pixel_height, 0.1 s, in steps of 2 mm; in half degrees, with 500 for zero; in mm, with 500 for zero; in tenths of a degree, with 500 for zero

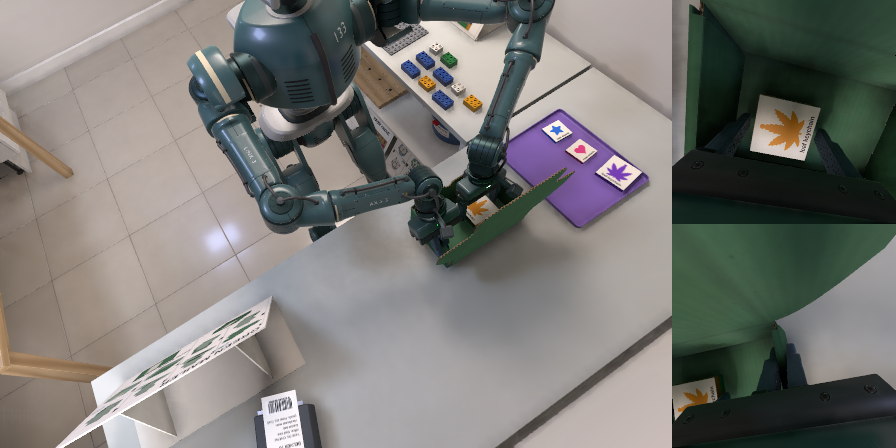R 128 913 358, 22 90 -37, -86 0 -51, 9. L 235 936 484, 8 99 -12, -86 0 -52, 89. Base. Camera 1765, -13 89 44, 99 14 0

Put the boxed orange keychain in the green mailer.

R441250421501500500495 L478203419500500500500 B500500500
